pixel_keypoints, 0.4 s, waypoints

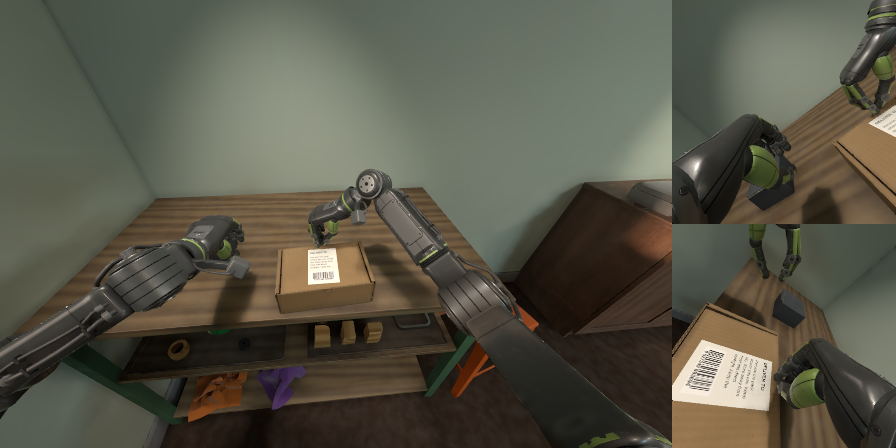R -42 51 623, -12 78 61, -97 -21 9, 0, tips 14 44 121, 22 53 126, 3 50 126, -13 51 122, -27 53 109. L -227 49 512, 0 38 92, 1 92 -38, 20, tips 15 -29 124, 21 -64 125, 4 -64 125, -12 -66 122, -27 -68 109. Base. Head 0 37. Camera 513, 0 -80 -61

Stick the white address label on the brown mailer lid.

R488469488488525489481522490t499500501i500499500m500499500r500499500l500500500 L373501504399545500402516505t500500500m500500499r500500500l500500500 B500500500
